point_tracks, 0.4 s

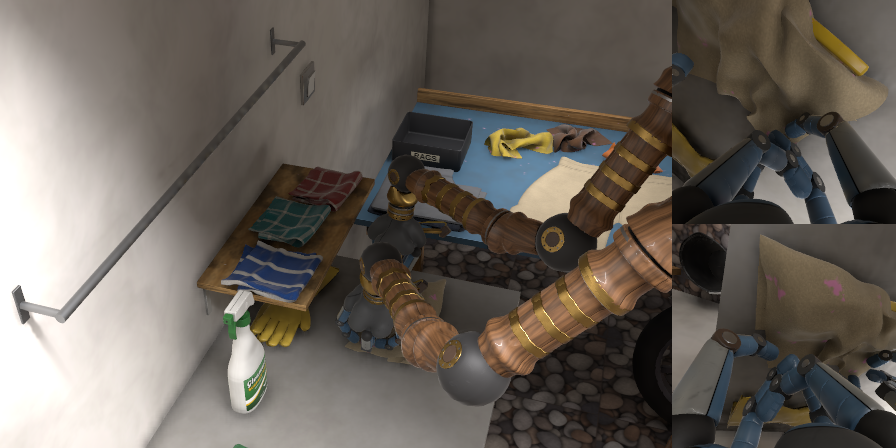R 125 136 1948, -10 87 48, -65 30 -70, 29, tips 0 -23 166, -25 0 113, 0 25 179, 14 0 153. L 78 257 1818, -3 65 76, 95 26 -18, 33, tips 0 16 170, -25 0 113, 0 -37 179, 15 0 152. Base. Camera 2206, -1 -81 -59
0: (395.4, 236.9, 1.891)
1: (394.8, 277.7, 1.965)
2: (382.0, 285.1, 1.931)
3: (0.000, -0.023, 0.166)
4: (-0.025, 0.000, 0.113)
5: (0.000, 0.025, 0.179)
6: (0.014, 0.000, 0.153)
10: (374.4, 309.6, 1.726)
11: (382.4, 344.2, 1.813)
12: (359.0, 337.2, 1.823)
13: (0.000, 0.016, 0.170)
14: (-0.025, 0.000, 0.113)
15: (0.000, -0.037, 0.179)
16: (0.015, 0.000, 0.152)
base: (0.000, 0.000, 0.000)

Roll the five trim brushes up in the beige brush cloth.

0: (394.8, 236.5, 1.888)
1: (394.6, 276.3, 1.965)
2: (382.2, 284.6, 1.930)
3: (0.000, -0.025, 0.170)
4: (-0.026, 0.000, 0.114)
5: (0.000, 0.026, 0.179)
6: (0.016, 0.000, 0.152)
10: (374.3, 309.6, 1.726)
11: (381.9, 344.1, 1.813)
12: (359.3, 337.4, 1.823)
13: (0.000, 0.014, 0.166)
14: (-0.026, 0.000, 0.113)
16: (0.018, 0.000, 0.150)
